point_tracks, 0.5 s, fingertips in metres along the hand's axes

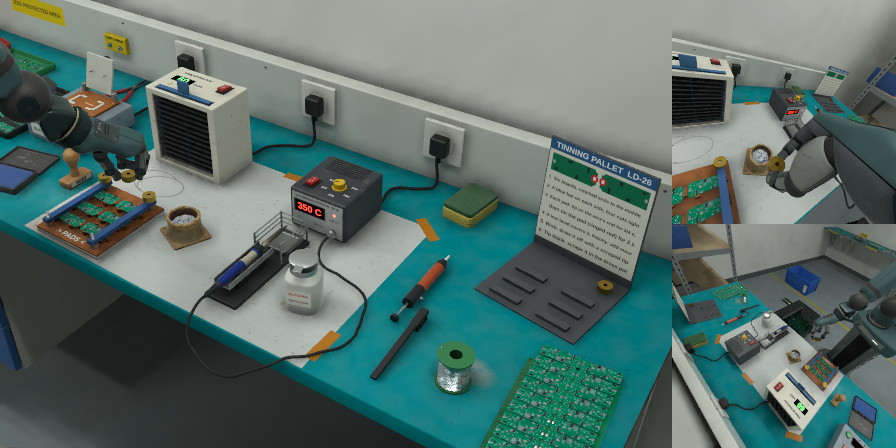R -345 -83 1380, -3 57 82, 100 -5 8, 11, tips 15 28 124, 15 63 126, 7 45 63. Base. Camera 917, 0 -80 -60
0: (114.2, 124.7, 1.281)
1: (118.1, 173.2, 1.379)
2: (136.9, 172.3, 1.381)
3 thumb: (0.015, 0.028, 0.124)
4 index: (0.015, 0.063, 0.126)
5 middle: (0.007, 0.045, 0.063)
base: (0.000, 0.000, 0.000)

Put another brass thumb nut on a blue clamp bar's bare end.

0: (114.1, 125.0, 1.281)
1: (121.4, 173.4, 1.379)
2: (133.6, 172.9, 1.381)
3 thumb: (0.016, 0.035, 0.122)
4 index: (0.016, 0.055, 0.123)
base: (-0.085, -0.003, 0.062)
